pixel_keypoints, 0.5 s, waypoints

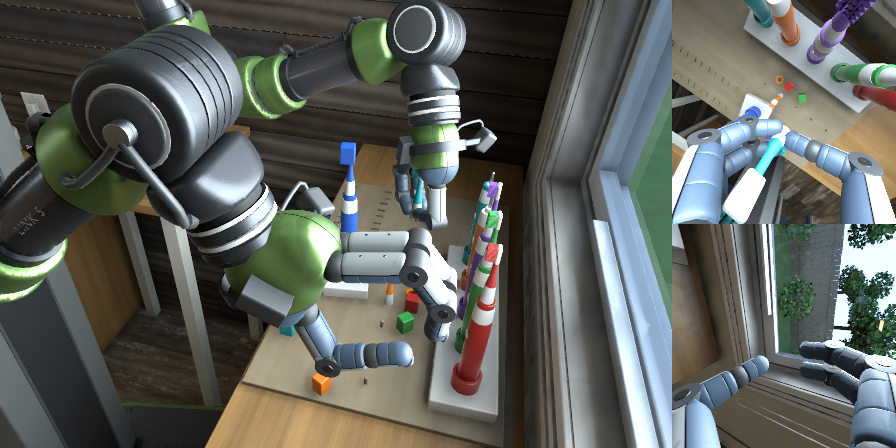R 65 83 363, 88 47 10, 43 -69 -58, 29, tips 0 -24 129, 12 23 131, -12 23 131. L 109 -11 701, -5 70 72, 24 71 -67, 0, tips 0 8 128, 12 -10 131, -12 -8 130. Base. Camera 623, 1 -80 -60

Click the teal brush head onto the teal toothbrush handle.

R442555500574700497610646504t500500500i500500500m500500500 L659281567639400558635389554t500492495i500509494m500506497 B500500500
